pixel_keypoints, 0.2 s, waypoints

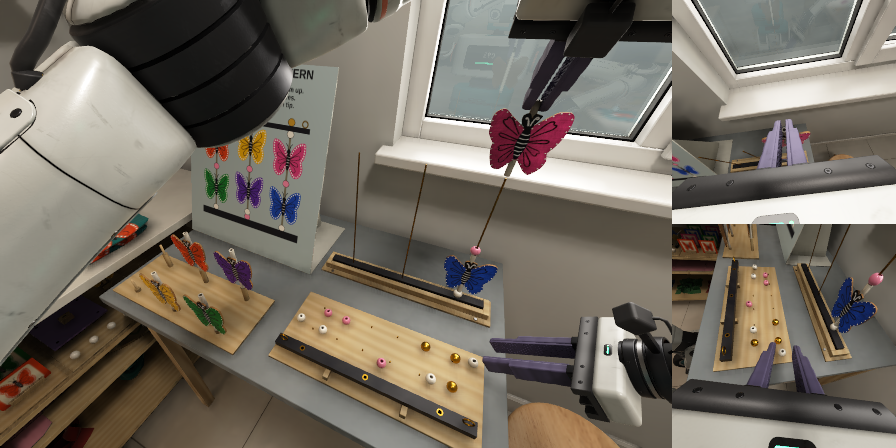R 272 222 467, -54 29 79, 64 -47 61, 31. L 272 -169 369, 29 19 94, 91 25 -33, 8. Base. Camera 1249, 0 -80 -60

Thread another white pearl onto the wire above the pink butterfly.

L750199508708316509691314502 B500500500
